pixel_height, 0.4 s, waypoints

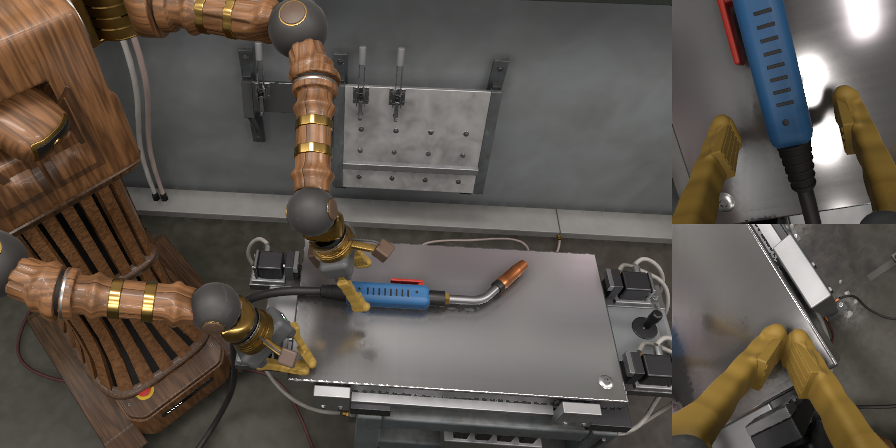R -58 912 383, 56 83 -5, -70 44 -57, 0. L 36 870 510, 36 93 -2, -7 0 -100, 71. Camera 931, -1 81 59, 100 1 0

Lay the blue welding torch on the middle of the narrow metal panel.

R303363015500500500501 L362292030500500500500
